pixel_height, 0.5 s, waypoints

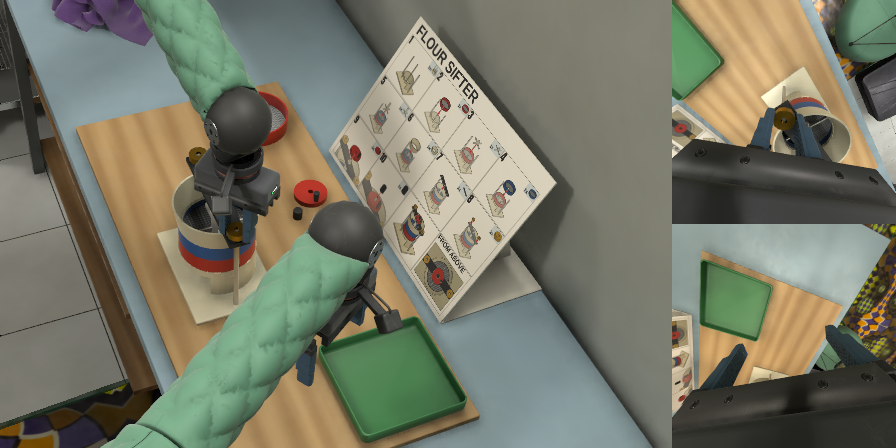R 81 1153 852, -1 100 0, -55 0 -84, 110. L -55 1176 1068, 0 100 0, -91 0 41, 27. Base. Camera 1369, 6 73 68, 100 -7 0

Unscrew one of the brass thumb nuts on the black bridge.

R331344216 L235228194500432500473 B500500500
